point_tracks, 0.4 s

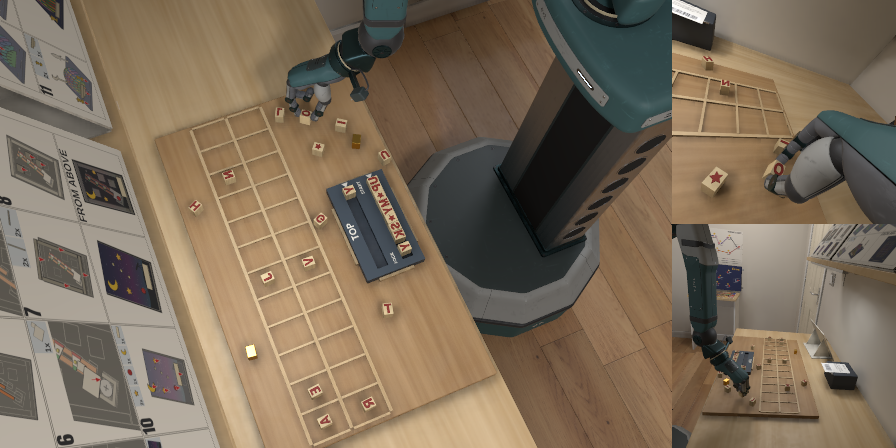R -56 -209 1341, -8 58 81, -96 -26 9, 7, tips 16 31 124, 16 63 126, 7 44 71. Base. Camera 1206, 2 -39 -92
0: (308.4, 62.6, 1.244)
1: (312.2, 113.3, 1.340)
2: (298.3, 109.7, 1.342)
3: (0.016, 0.031, 0.124)
4: (0.016, 0.063, 0.126)
5: (0.007, 0.044, 0.071)
base: (0.000, 0.000, 0.000)

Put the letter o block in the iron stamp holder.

0: (323.3, 89.2, 1.188)
1: (328.0, 135.0, 1.290)
2: (316.9, 134.6, 1.290)
3: (0.017, 0.035, 0.123)
4: (0.016, 0.059, 0.125)
